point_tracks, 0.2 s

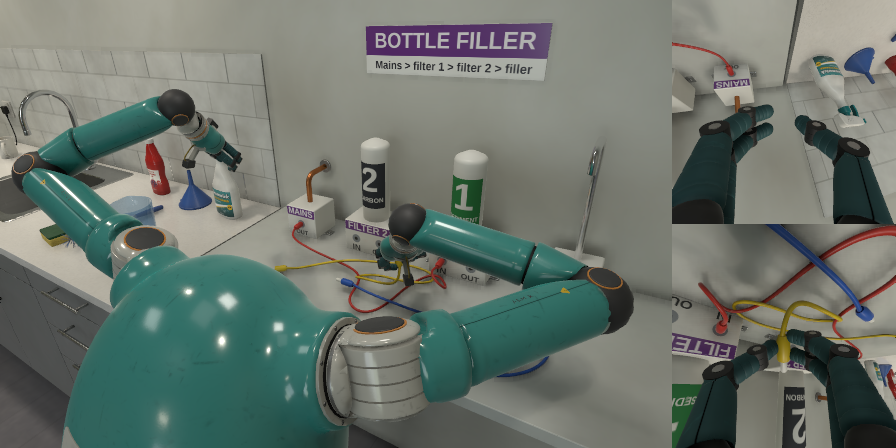R 138 81 1006, 5 35 94, -99 15 -1, 8, tips 0 -14 144, 12 11 146, -12 12 145. L -275 -159 1133, 20 32 92, -86 -39 32, 23, tips 0 21 146, 12 -19 147, -12 -20 147. Base. Camera 628, -6 -89 -46
0: (402.2, 243.2, 0.894)
1: (403.5, 258.7, 1.006)
2: (391.1, 260.6, 1.006)
3: (0.000, -0.014, 0.144)
4: (0.012, 0.011, 0.146)
5: (-0.012, 0.012, 0.145)
10: (202.3, 135.1, 1.022)
11: (218.2, 156.3, 1.140)
12: (231.8, 162.3, 1.126)
13: (0.000, 0.021, 0.146)
14: (0.012, -0.019, 0.147)
15: (-0.012, -0.020, 0.147)
base: (0.000, 0.000, 0.000)

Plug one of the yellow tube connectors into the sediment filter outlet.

0: (432.0, 241.3, 0.894)
1: (422.9, 264.2, 1.001)
2: (413.9, 263.1, 1.001)
3: (0.000, 0.018, 0.124)
4: (0.012, -0.015, 0.132)
5: (-0.012, -0.014, 0.132)
10: (202.3, 135.1, 1.022)
11: (218.2, 156.3, 1.140)
12: (231.7, 162.3, 1.126)
13: (0.000, 0.022, 0.146)
15: (-0.012, -0.020, 0.146)
